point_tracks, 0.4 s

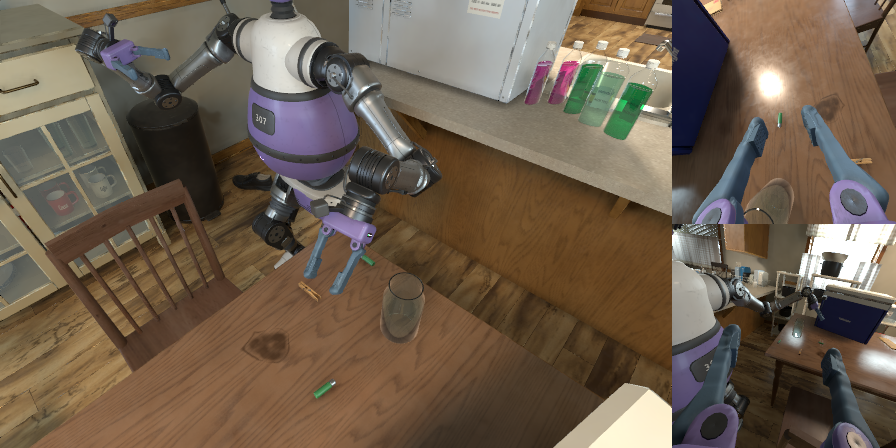R -485 -416 977, 89 35 -30, -46 68 -56, 100. L -20 96 673, -41 91 8, -78 -40 48, 44. Camera 1546, -2 -73 -68
0: (115.1, 52.4, 1.013)
1: (164.6, 52.6, 1.011)
2: (130.2, 73.2, 0.943)
10: (351.7, 215.9, 0.663)
11: (310.4, 268.7, 0.689)
12: (337.8, 285.5, 0.657)

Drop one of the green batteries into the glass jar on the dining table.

0: (115.0, 52.4, 1.013)
1: (164.6, 52.5, 1.011)
2: (130.2, 73.1, 0.943)
10: (349.9, 266.0, 0.676)
11: (317.7, 314.3, 0.722)
12: (341.9, 330.5, 0.695)
